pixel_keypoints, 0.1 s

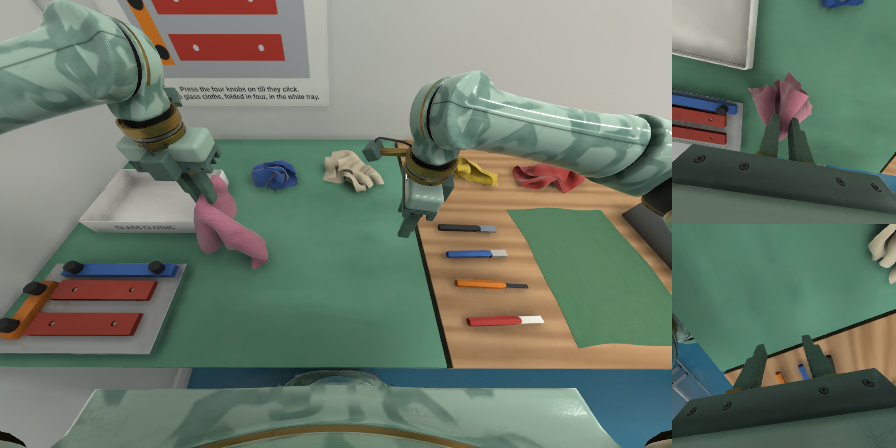R 133 -9 435, -1 58 82, 17 -80 57, 50. L -238 -52 405, 0 58 82, 100 2 -2, 13. Base. Head 0 55. Camera 1292, 0 -57 -82

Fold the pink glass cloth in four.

R588421499 L319348483370443487356443487 B500500500 E499500
